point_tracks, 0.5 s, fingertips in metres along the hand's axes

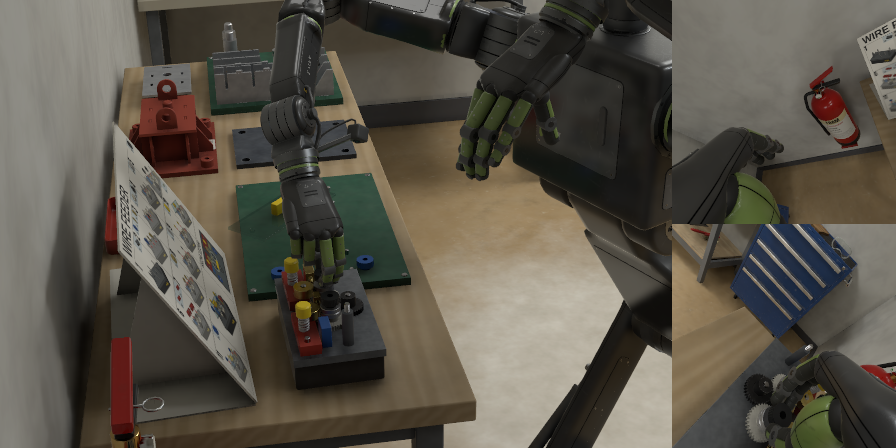R -16 68 1561, 2 89 46, 33 43 -84, 18, tips 15 29 125, 24 61 126, 6 64 125, -10 42 58, -21 41 52. L 188 -82 1167, 4 88 47, 85 -28 45, 96, tips 15 12 123, 21 -106 124, 4 -106 125, -13 -107 122, -28 -104 102. Base. Camera 1766, -4 -88 -47
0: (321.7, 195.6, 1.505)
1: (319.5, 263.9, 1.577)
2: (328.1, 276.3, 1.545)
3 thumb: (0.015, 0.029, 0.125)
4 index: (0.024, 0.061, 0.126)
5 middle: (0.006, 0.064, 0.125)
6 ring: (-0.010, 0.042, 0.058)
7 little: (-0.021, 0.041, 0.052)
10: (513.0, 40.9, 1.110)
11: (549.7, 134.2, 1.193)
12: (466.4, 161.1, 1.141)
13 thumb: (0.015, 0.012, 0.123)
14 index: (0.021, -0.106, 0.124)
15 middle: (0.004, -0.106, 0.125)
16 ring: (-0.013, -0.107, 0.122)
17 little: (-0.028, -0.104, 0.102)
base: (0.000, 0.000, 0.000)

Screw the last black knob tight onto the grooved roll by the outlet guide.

0: (320.8, 195.3, 1.505)
1: (314.1, 263.6, 1.577)
2: (331.8, 275.9, 1.545)
3 thumb: (0.016, 0.025, 0.125)
4 index: (0.024, 0.066, 0.126)
5 middle: (0.006, 0.068, 0.125)
6 ring: (-0.010, 0.043, 0.058)
7 little: (-0.022, 0.041, 0.052)
10: (513.3, 40.9, 1.110)
11: (549.8, 134.2, 1.193)
12: (466.6, 161.1, 1.141)
